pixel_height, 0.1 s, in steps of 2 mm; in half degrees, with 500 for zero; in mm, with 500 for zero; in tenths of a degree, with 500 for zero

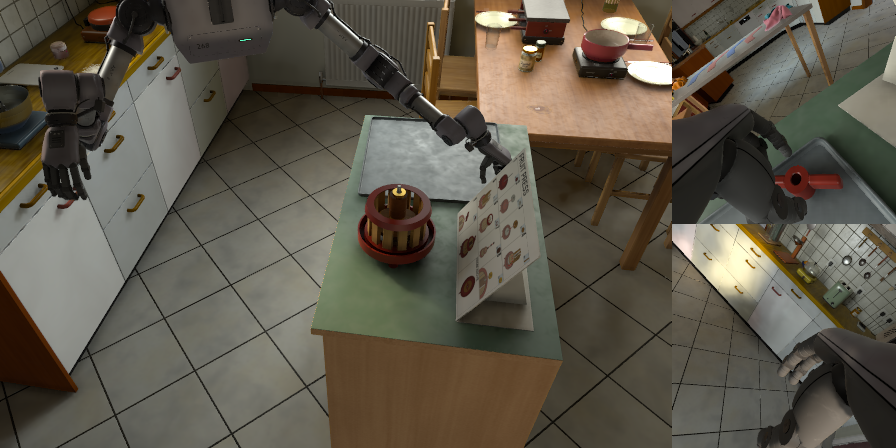R -609 761 986, 0 100 0, 10 0 -99, 60, tips 15 9 125, 24 84 126, 5 84 125, -14 84 121, -36 84 110. L 476 1077 1365, -1 99 -10, -97 2 24, 30, tips 15 -16 124, 23 -77 126, 5 -43 75, -11 -40 66, -27 -38 60. Base. Camera 1929, -2 67 74, 100 3 0

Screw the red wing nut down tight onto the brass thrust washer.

R082184584500500500499t500500500i500500500m500499500r500499500l500500500 L493185416501499500493t500494500i499505500m500500501r500500501l500500500 B500500500
